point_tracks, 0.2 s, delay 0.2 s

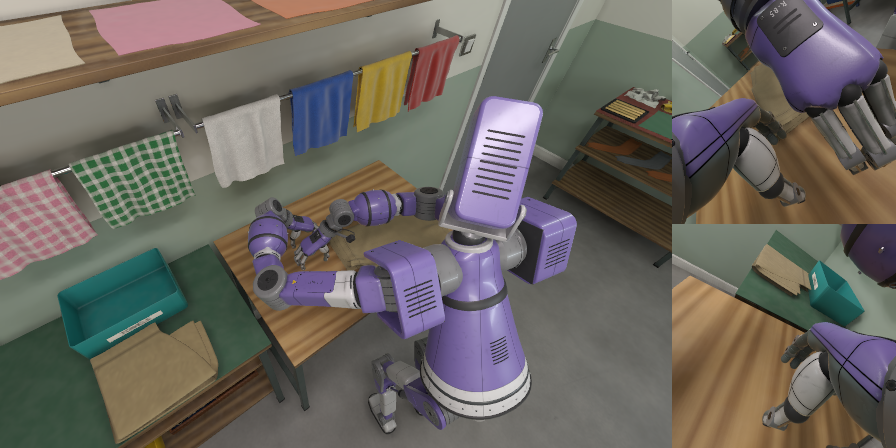R -76 134 1155, -2 66 75, -92 28 -27, 69, tips 15 5 125, 21 89 125, 4 89 125, -13 89 122. L -114 67 1214, -2 66 75, -92 28 -27, 70, tips 15 -4 125, 21 -89 125, 4 -89 125, -13 -90 122. Base. Camera 1052, 2 -66 -75
0: (312.1, 239.8, 1.066)
1: (325.0, 257.2, 1.168)
2: (301.2, 265.1, 1.143)
3: (0.015, 0.005, 0.125)
4: (0.021, 0.089, 0.125)
5: (0.004, 0.089, 0.125)
6: (-0.013, 0.089, 0.122)
10: (302.1, 219.4, 1.124)
11: (292.5, 244.7, 1.202)
12: (315.4, 237.5, 1.226)
13: (0.015, -0.004, 0.125)
14: (0.021, -0.089, 0.125)
15: (0.004, -0.089, 0.125)
16: (-0.013, -0.090, 0.122)
base: (0.000, 0.000, 0.000)

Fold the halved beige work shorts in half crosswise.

0: (312.2, 239.8, 1.066)
1: (325.2, 257.1, 1.168)
2: (301.2, 265.1, 1.143)
3: (0.015, 0.004, 0.125)
5: (0.004, 0.088, 0.125)
10: (302.2, 219.4, 1.124)
11: (292.5, 244.8, 1.202)
12: (315.5, 237.5, 1.226)
13: (0.015, -0.005, 0.125)
15: (0.004, -0.088, 0.125)
16: (-0.012, -0.089, 0.122)
base: (0.004, -0.017, 0.011)
